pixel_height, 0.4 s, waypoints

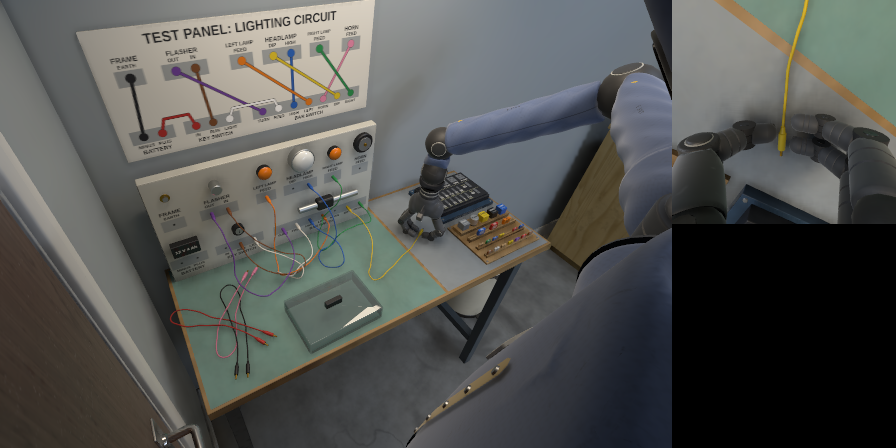R 310 910 941, 0 100 0, -86 0 50, 15, tips 0 -20 158, 15 17 160, -15 18 160. Base. Camera 912, 2 68 74, 100 -3 0

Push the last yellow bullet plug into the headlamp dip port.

R418235000500500500493t500504501i500496501m500496501 B500500500
